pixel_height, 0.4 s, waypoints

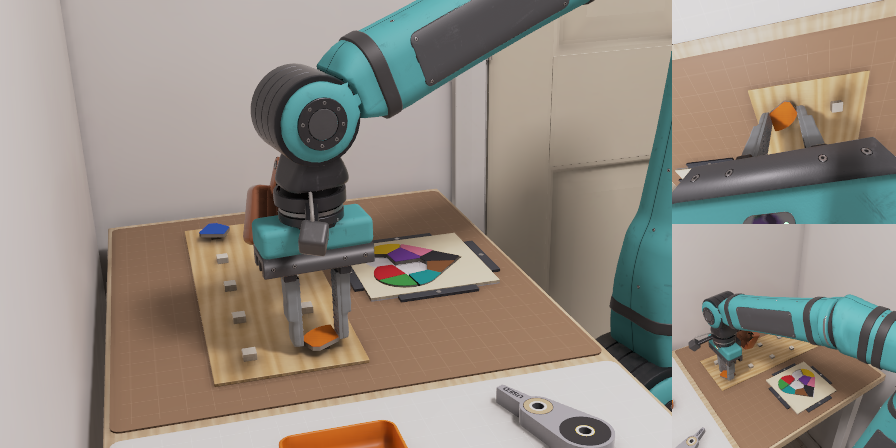R -38 431 819, 1 100 -1, -96 0 -28, 36. Camera 457, -2 36 93, 100 5 0

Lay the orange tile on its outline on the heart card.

R319316037500497500497
